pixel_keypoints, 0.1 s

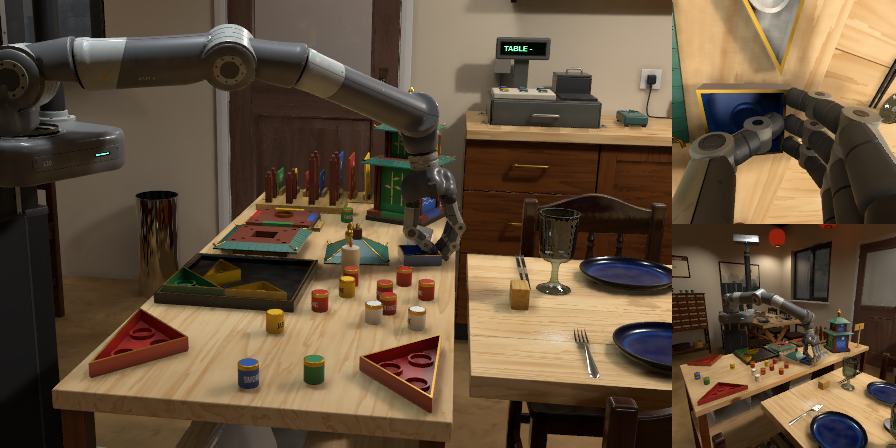R 213 48 1741, 18 95 26, 98 -20 4, 0, tips 0 -11 174, 30 9 177, 0 9 177, -30 9 178. Base. Camera 515, 2 -97 -25

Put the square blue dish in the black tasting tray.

R591446499t500525486i500487494m500487494r500487494 B500500500
